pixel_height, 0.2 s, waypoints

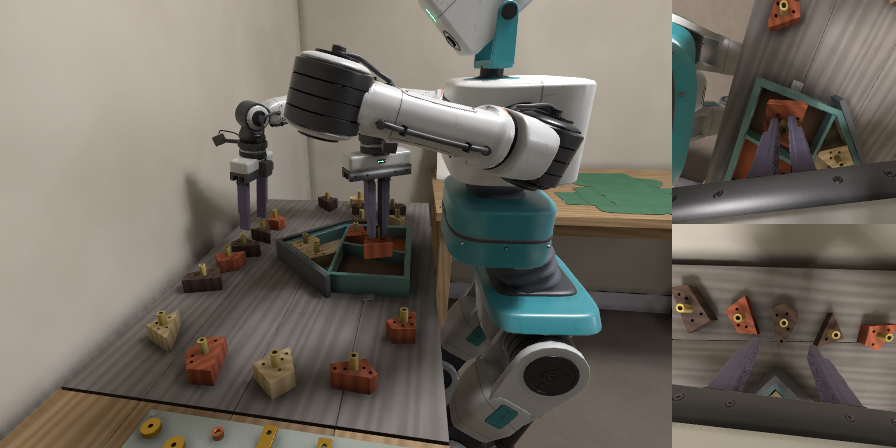R -227 348 898, -12 99 4, 32 0 95, 72. L 72 317 724, 0 100 -1, -95 0 -31, 13. Base. Camera 452, -2 38 92, 100 4 0

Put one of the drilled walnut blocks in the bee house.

R242220096501483504500 L380223136501462500487 B500500500
